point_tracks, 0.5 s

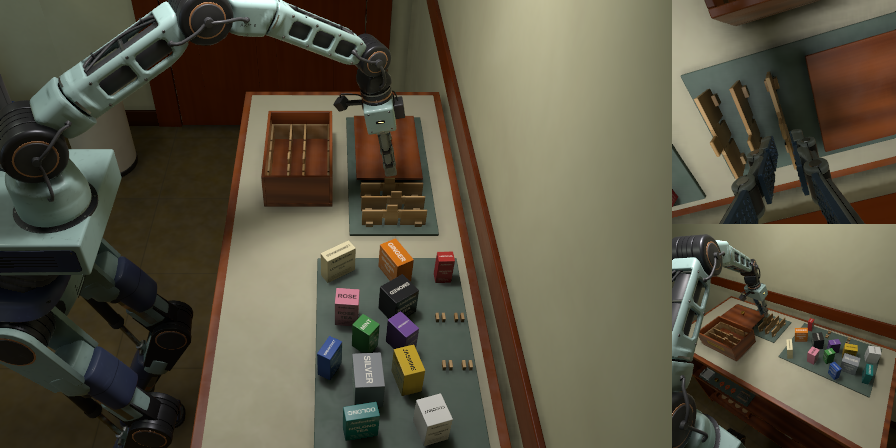R 120 -136 1505, 20 69 69, 0 -71 71, 19. Base. Camera 1077, 1 -71 -71
0: (380.6, 119.8, 1.421)
1: (389.1, 168.2, 1.491)
2: (388.1, 157.1, 1.518)
base: (0.000, 0.000, 0.000)

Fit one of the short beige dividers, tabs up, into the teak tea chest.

0: (380.4, 124.1, 1.429)
1: (389.2, 171.9, 1.499)
2: (388.1, 160.8, 1.526)
